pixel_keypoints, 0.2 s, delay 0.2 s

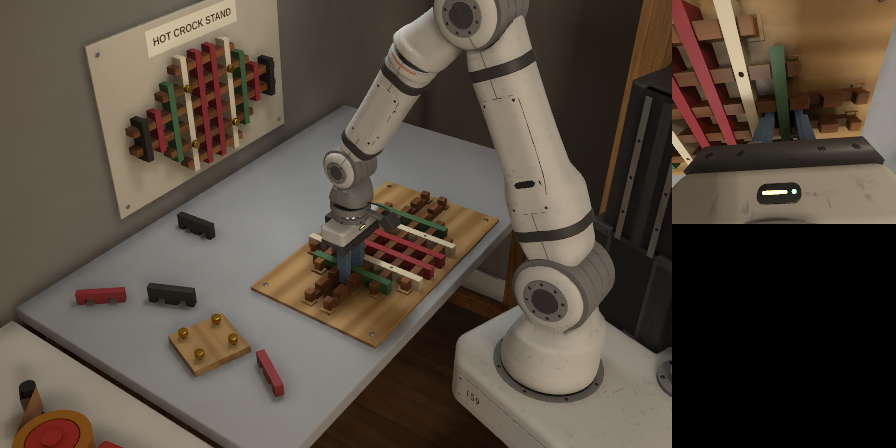R 27 85 1388, 2 83 56, -59 46 -66, 27. Base. Camera 1671, -2 -83 -56

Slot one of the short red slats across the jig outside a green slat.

R514482497522554499505576496 B500500500
